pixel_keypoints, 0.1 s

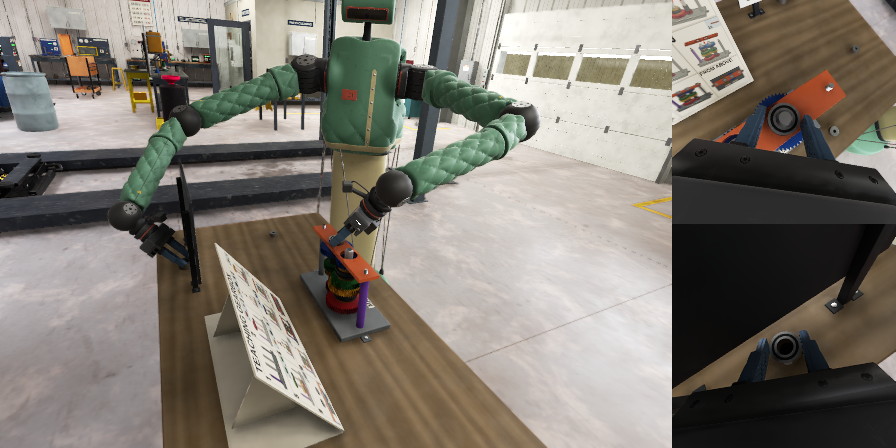R -473 108 1121, 70 63 32, 2 43 -90, 42. L 7 35 965, -63 57 53, 36 -39 85, 50. Base. Camera 1395, 6 -90 -43

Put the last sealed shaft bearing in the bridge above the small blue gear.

R316514500351545496346557505 L532480501505512498497526505 B500500500
